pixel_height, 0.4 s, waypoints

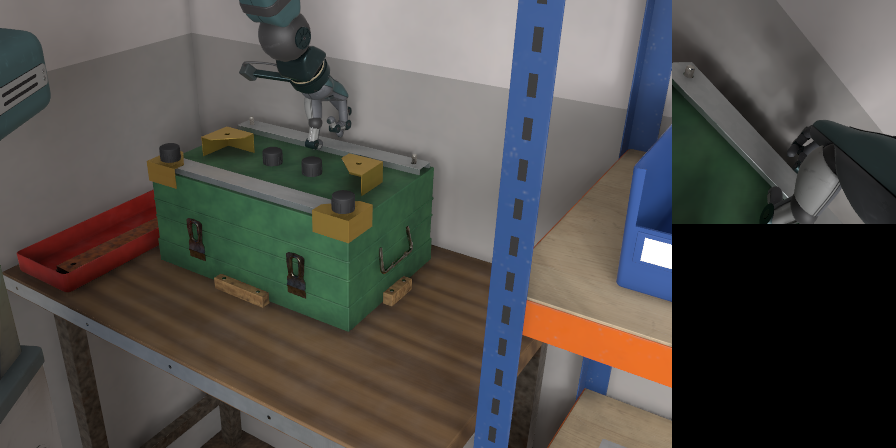R -14 457 1181, 7 100 -4, 55 0 84, 31, tips 16 15 107, 16 79 107, 6 43 74. Base. Camera 634, 0 46 89, 100 1 0

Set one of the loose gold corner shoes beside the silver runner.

R326113231500500500501t500500500i500501501m500500500 B500500500
